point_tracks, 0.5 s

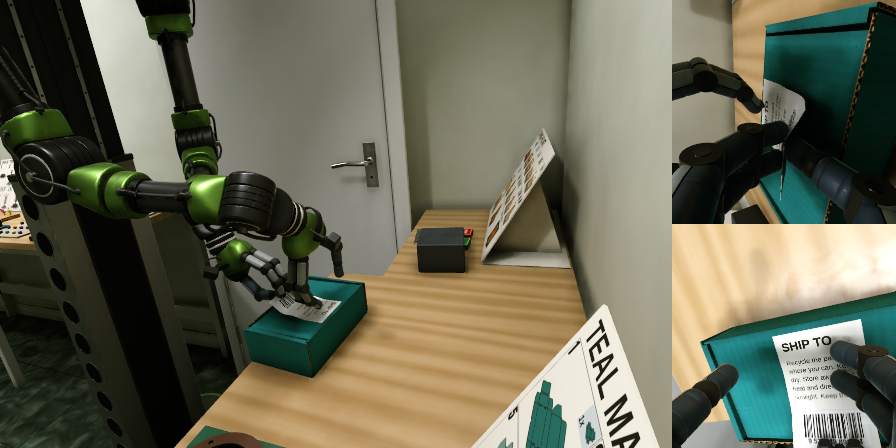R -20 113 742, 32 83 47, -56 56 -61, 66, tips 0 -42 145, 12 41 147, -12 41 146. L -106 129 770, 82 51 -27, -32 79 52, 0, tips 0 7 144, 12 -5 146, -12 -6 146. Base. Camera 1247, -13 -94 -31
0: (301.3, 231.0, 0.686)
1: (337.4, 269.3, 0.768)
2: (310.4, 299.7, 0.716)
3: (0.000, -0.042, 0.145)
4: (0.012, 0.041, 0.147)
5: (-0.012, 0.041, 0.146)
10: (233.2, 257.0, 0.803)
11: (278.6, 293.9, 0.775)
12: (281.2, 286.5, 0.765)
13: (0.000, 0.007, 0.144)
14: (0.012, -0.005, 0.146)
15: (-0.012, -0.006, 0.146)
base: (0.000, 0.000, 0.000)

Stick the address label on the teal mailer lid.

0: (304.5, 243.1, 0.696)
1: (339.8, 279.6, 0.778)
2: (313.2, 310.5, 0.726)
10: (233.3, 257.0, 0.803)
11: (278.7, 294.0, 0.775)
12: (281.3, 286.6, 0.765)
13: (0.000, 0.000, 0.141)
14: (0.012, 0.005, 0.142)
15: (-0.012, 0.001, 0.143)
